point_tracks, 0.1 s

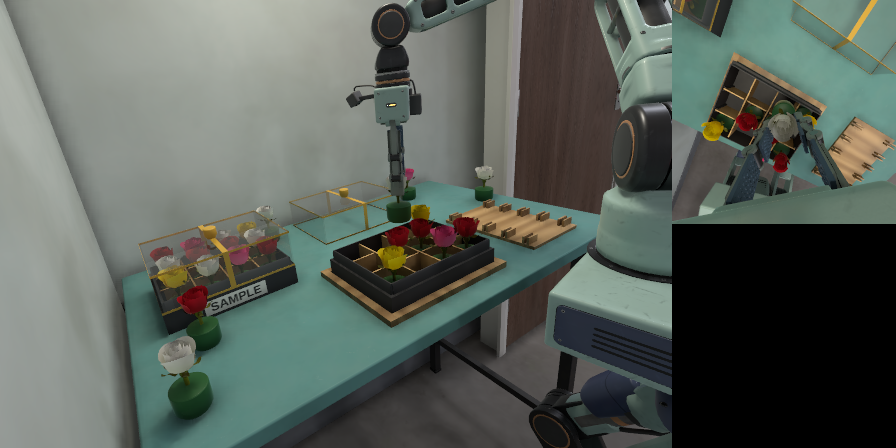R 126 -86 746, 11 93 35, 24 -37 90, 37. Base. Camera 371, -12 -93 -35
0: (393.7, 119.6, 0.704)
1: (395.9, 184.3, 0.720)
2: (398.3, 176.9, 0.771)
base: (0.000, 0.000, 0.000)

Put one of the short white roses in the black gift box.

0: (394.2, 123.4, 0.706)
1: (396.2, 187.7, 0.723)
2: (398.5, 180.1, 0.774)
